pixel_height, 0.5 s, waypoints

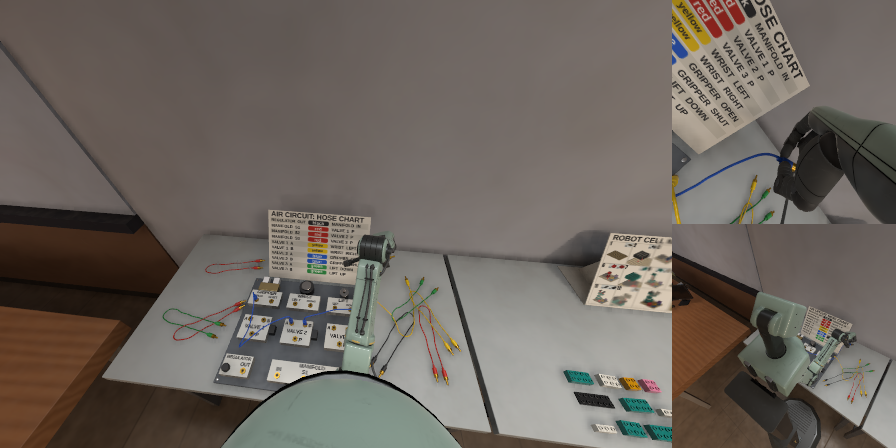R 184 687 526, 41 91 2, 7 -6 100, 0, tips 20 42 129, 25 67 133, 8 54 75, -13 52 67. Base. Head 3 44. Camera 889, 0 70 72, 100 0 0

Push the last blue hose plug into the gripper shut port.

R370239276500500514501t505516492i503483489m500500500r500500500
